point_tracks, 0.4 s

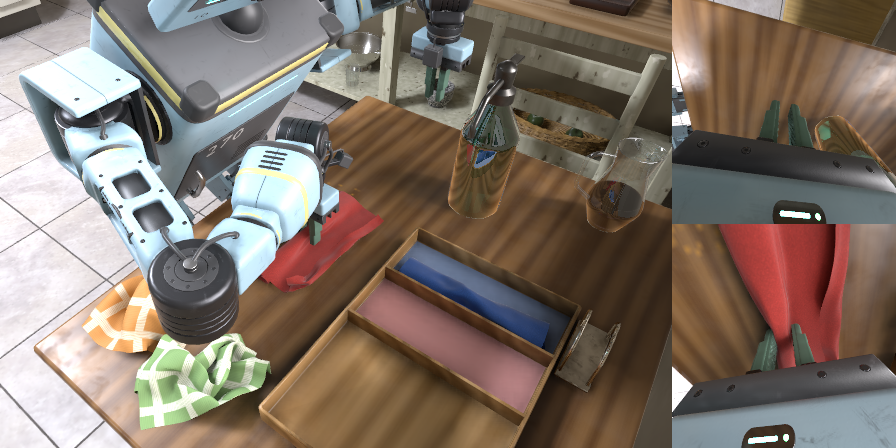R -52 18 927, 0 71 70, 79 43 -44, 22. L 208 -276 1047, 1 70 71, 79 43 -43, 14. Base. Camera 1446, 0 -71 -71
0: (304.2, 183.3, 0.842)
1: (298.8, 227.8, 0.936)
2: (316.1, 237.7, 0.918)
10: (442.3, 36.4, 0.961)
11: (440.9, 94.3, 1.039)
12: (426.8, 89.1, 1.054)
base: (0.000, 0.000, 0.000)

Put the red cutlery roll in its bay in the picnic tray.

0: (304.2, 183.3, 0.842)
1: (299.7, 228.3, 0.935)
2: (315.2, 237.1, 0.919)
